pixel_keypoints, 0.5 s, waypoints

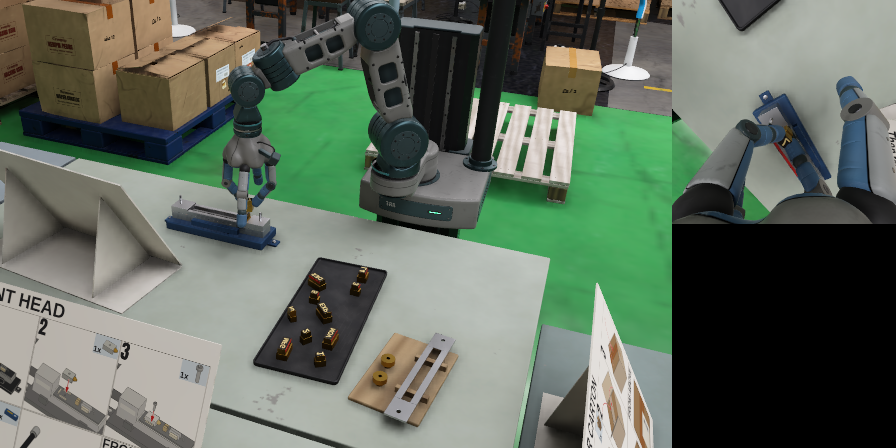R -190 -55 1556, -3 87 50, -100 -7 6, 6, tips 0 -11 157, 97 0 156, 0 14 157, -98 0 155. Base. Camera 1703, 4 -86 -50

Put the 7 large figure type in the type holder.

R386380524392454522384451524t500512493i500500500m500481489r500500500 B500500500
